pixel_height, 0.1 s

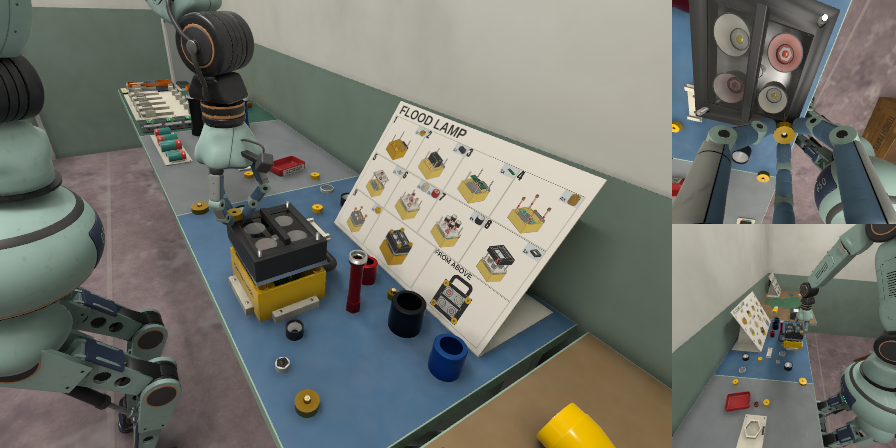R -152 319 532, 0 100 1, -96 0 -29, 24, tips 0 -20 146, 18 10 146, -18 10 146. Base. Camera 459, 3 53 84, 100 -5 0

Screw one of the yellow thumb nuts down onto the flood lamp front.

R234210140500445499503t500499500i501500500m499501500 B500500500
